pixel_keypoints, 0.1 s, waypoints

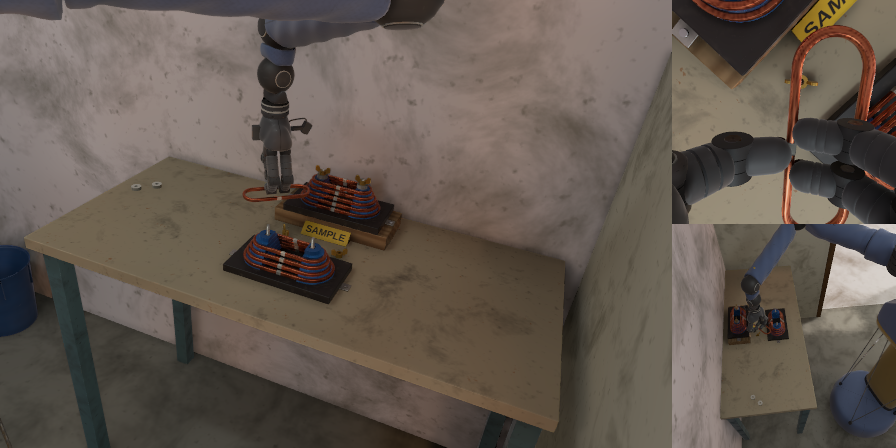R -146 -87 1253, -8 85 53, 33 52 -79, 0, tips 0 -7 158, 15 15 160, -15 15 160. Base. Camera 702, 9 -86 -51

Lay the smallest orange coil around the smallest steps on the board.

R452393440451464445449472439t500515489i500486493m500487493 B500500500
